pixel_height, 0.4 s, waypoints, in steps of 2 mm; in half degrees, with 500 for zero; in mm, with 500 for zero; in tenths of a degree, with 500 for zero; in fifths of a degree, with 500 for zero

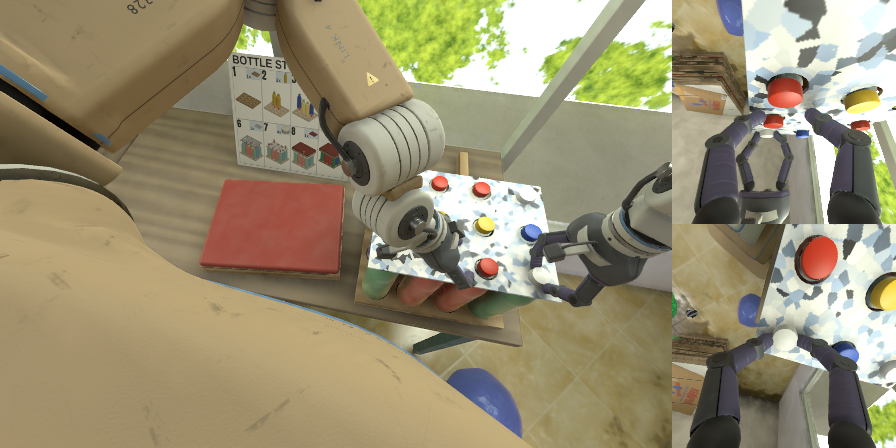R 339 442 145, 0 100 0, -11 0 99, 24, tips 0 -20 145, 0 21 146. L 211 440 176, 64 76 6, -9 0 100, 45, tips 0 33 147, 0 -29 147. Base. Head 31 61. Camera 1478, 0 88 48, 100 0 0

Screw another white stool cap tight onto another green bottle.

R548272525500498500501t500500500i500501500 L431225531497497506502t500499499i500498499 B500500500
